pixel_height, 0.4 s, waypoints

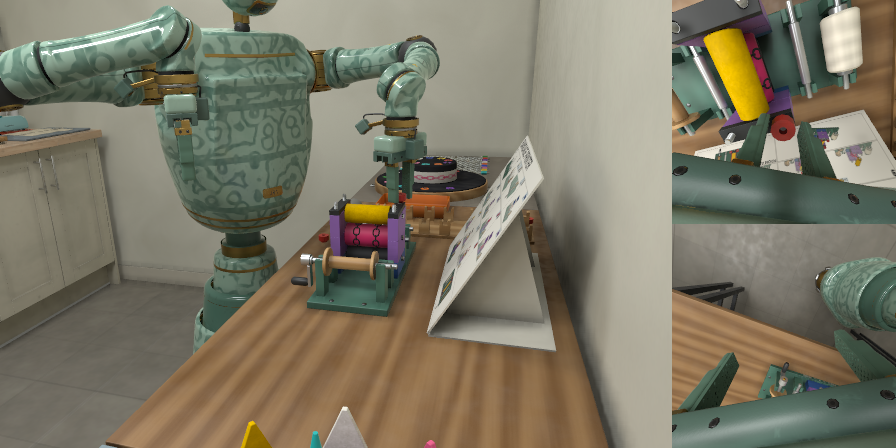R -259 164 868, 0 100 0, -31 0 95, 110. L 123 258 1007, 0 100 0, 72 -1 70, 33. Base. Camera 424, -1 30 95, 100 3 0

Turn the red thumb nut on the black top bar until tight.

R186165260 L400194165500477500500 B500500500
